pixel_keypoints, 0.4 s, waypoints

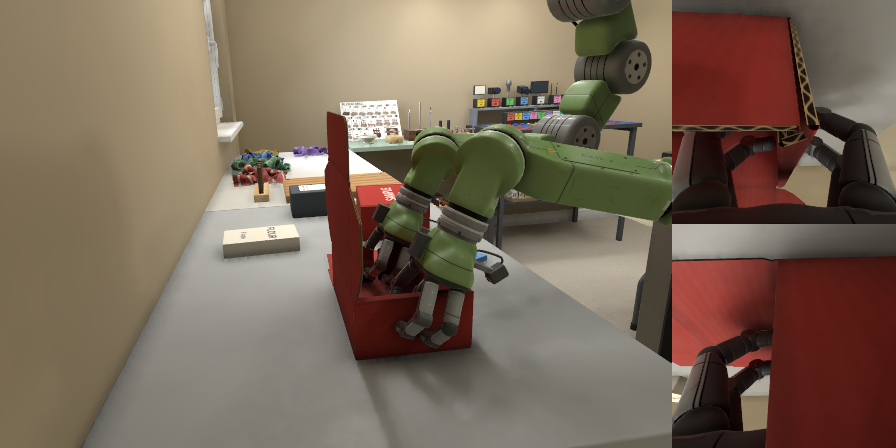R 69 102 850, -41 89 20, 13 27 -95, 0, tips 19 -9 129, 18 5 129, -18 6 130, -18 -8 130. L 95 148 614, -40 90 17, 14 24 -96, 13, tips 18 13 129, 18 -16 126, -18 -16 128, -18 12 129. Base. Camera 346, -4 -96 -28

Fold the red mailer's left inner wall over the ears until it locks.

R566502506536584508538591502t499512492i500482488m500481485r500520485 L608536493574669488565644512t500508501i500494503m500494502r500509501 B500500500
